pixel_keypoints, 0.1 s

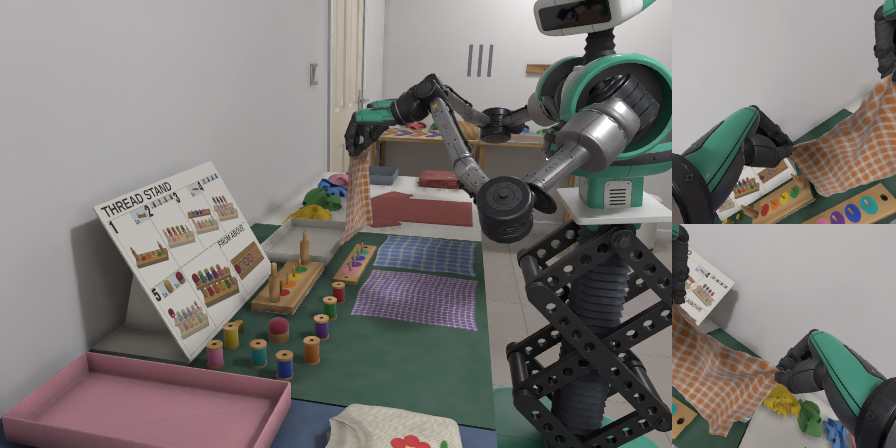R 87 -235 1447, -43 87 23, -90 -43 -6, 0, tips 14 39 125, 19 50 125, 4 47 125, -13 47 122, -27 48 110. L 48 -176 1259, -38 79 48, 85 50 -16, 0, tips 14 -43 124, 20 -52 126, 4 -46 125, -13 -47 122, -28 -49 109. Base. Camera 496, 1 -95 -30

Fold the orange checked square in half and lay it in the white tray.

R551319503534382503527377503t503519493i501489495m500496498r500500500l500500500 L539331505522401504515395504t503483493i499512496m501504498r500500500l500499500 B500500500
